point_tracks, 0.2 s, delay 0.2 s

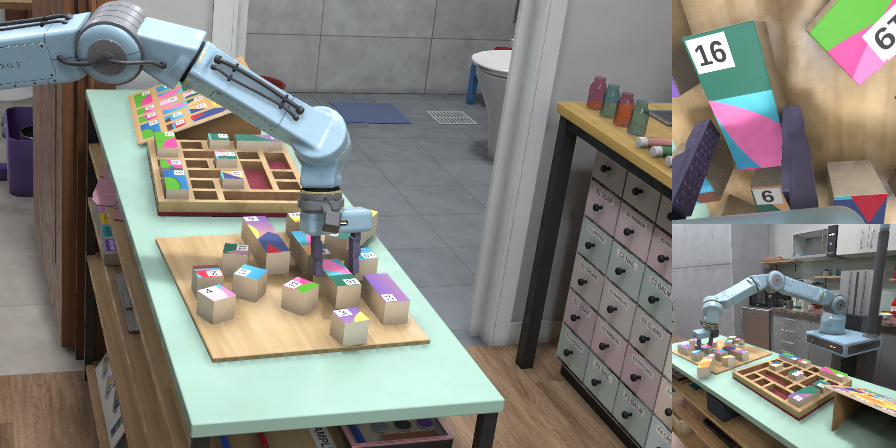R -22 66 1693, 0 99 16, -92 7 -39, 48. Base. Camera 763, 10 -92 -39
0: (319.8, 187.8, 1.673)
1: (340.9, 264.7, 1.706)
2: (299.3, 268.5, 1.679)
base: (0.000, 0.000, 0.000)

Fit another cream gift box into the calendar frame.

0: (320.7, 189.5, 1.675)
1: (337.2, 266.7, 1.705)
2: (305.0, 269.6, 1.685)
